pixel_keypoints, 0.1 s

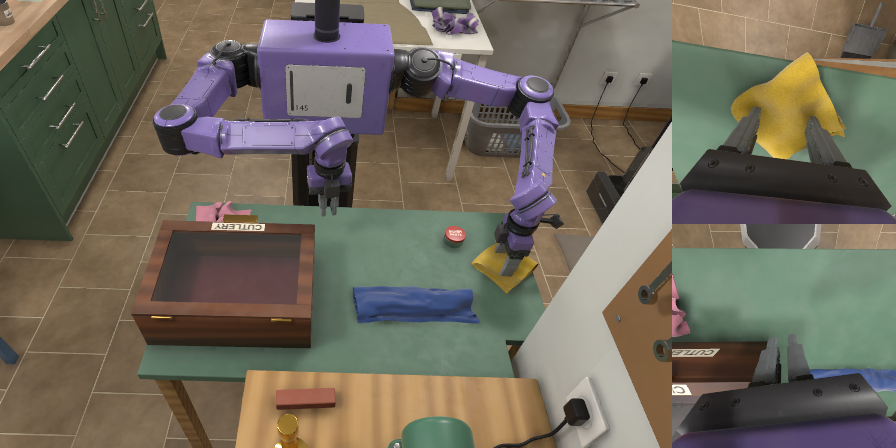R -19 -37 1134, -4 68 73, 98 -11 15, 15. L 422 91 1182, -4 68 73, -5 73 -68, 63. Base. Camera 931, 4 -68 -73

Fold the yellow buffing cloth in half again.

R492419500 L682503503673570505660532503 B500500500
